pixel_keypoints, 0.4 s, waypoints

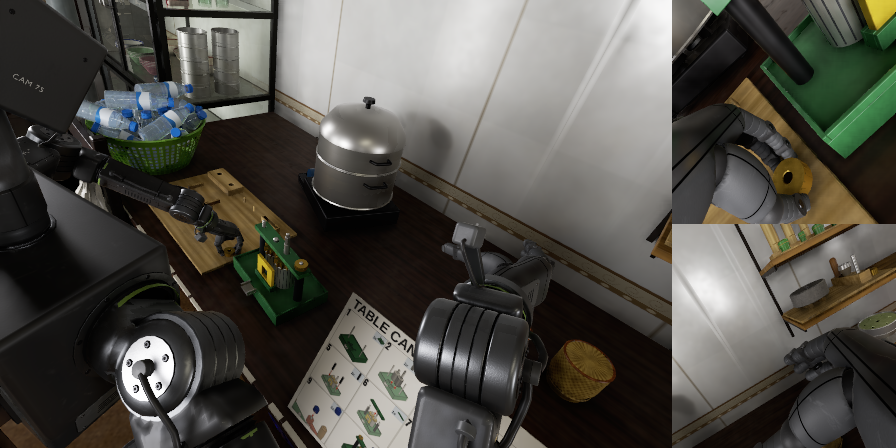R 187 30 436, -6 -30 95, 100 0 6, 81, tips 13 -10 103, 18 89 104, 3 90 105, -11 90 102, -24 88 86. L -311 79 1047, -14 79 60, -83 23 -50, 23, tips 12 -21 104, 20 -57 105, 5 -56 105, -8 -33 51, -18 -33 46. Base. Camera 752, 14 -79 -59

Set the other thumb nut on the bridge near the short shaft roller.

R714609500612536500691536500t500500500 L392483491389535496398531489t501487497i499508498m500507498r500500498l500499497 B500500500
